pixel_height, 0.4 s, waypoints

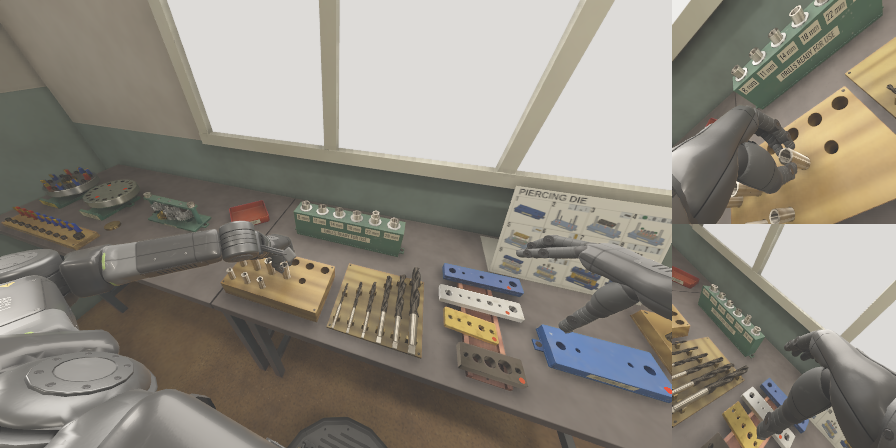R 337 311 207, -18 93 33, -14 -36 92, 96, tips 15 -12 123, 21 106 124, 4 106 125, -13 107 122, -28 104 102. L -153 523 419, 0 100 0, -31 0 -95, 14, tips 15 -31 124, 24 -60 125, 5 -60 125, -10 -40 60, -21 -40 54. Base. Head 21 41. Camera 626, 0 65 76, 100 0 0

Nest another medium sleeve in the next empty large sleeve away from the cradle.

R545285315 L283262114502500499486t502481493i498511496m500509496r500499498l500499498 B500500500 E500500
